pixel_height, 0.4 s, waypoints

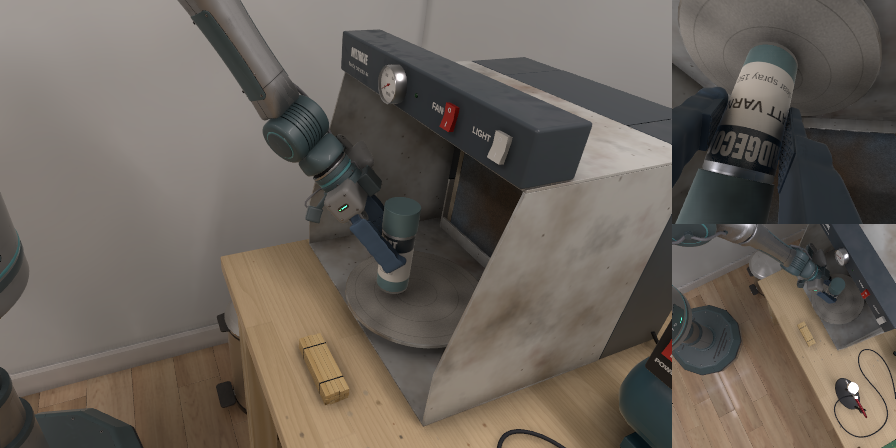R 120 446 637, 68 72 -12, 17 0 99, 51. Camera 554, 2 54 84, 100 -4 0

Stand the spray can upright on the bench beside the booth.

R354227129500517499492
